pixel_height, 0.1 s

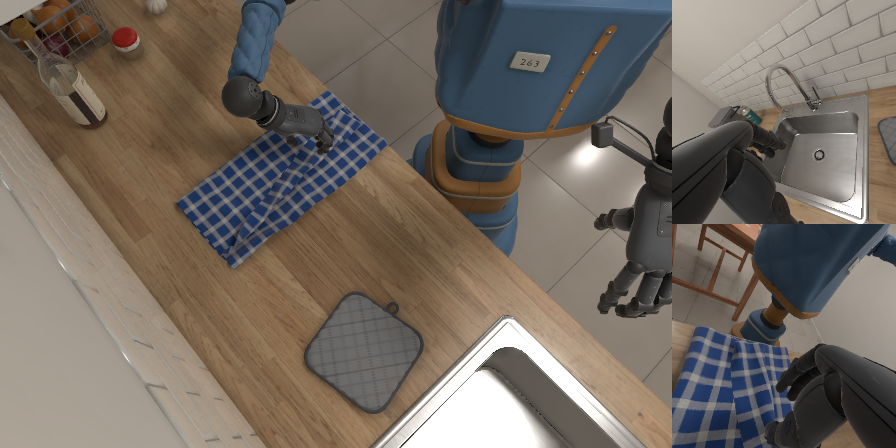R -65 911 572, 1 100 0, 99 -1 14, 36, tips 17 21 124, 26 72 125, 6 73 125, -15 73 121. L 366 625 198, 0 100 -1, 7 1 100, 96, tips 17 13 122, 29 -105 124, 6 -107 125, -18 -107 121. Camera 990, 0 92 38, 100 0 0

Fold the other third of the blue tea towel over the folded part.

R312133074501482500501t500500500i500499500m500500500r500500500 L608263365t500500500i500498500m500500500r500501500
